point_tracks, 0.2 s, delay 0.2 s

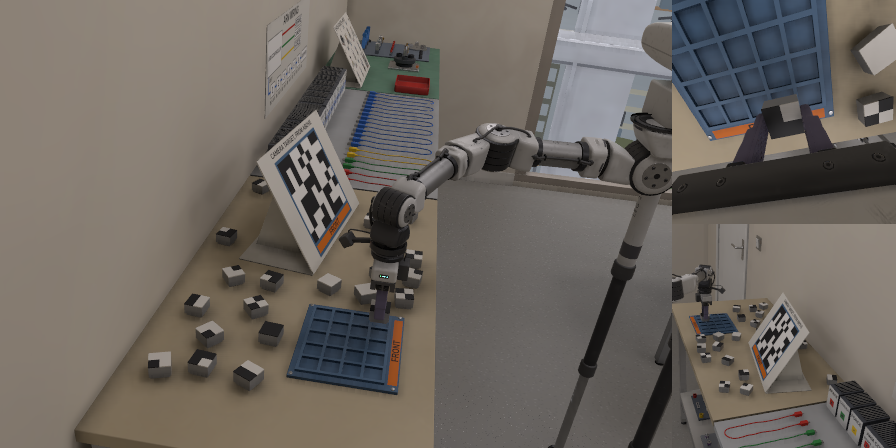R 90 166 1280, -7 88 46, 16 -45 88, 40. Base. Camera 818, 7 -88 -47
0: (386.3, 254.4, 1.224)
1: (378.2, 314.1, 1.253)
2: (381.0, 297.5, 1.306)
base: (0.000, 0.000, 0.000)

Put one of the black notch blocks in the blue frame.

0: (387.8, 256.3, 1.226)
1: (380.1, 314.5, 1.260)
2: (382.1, 300.6, 1.303)
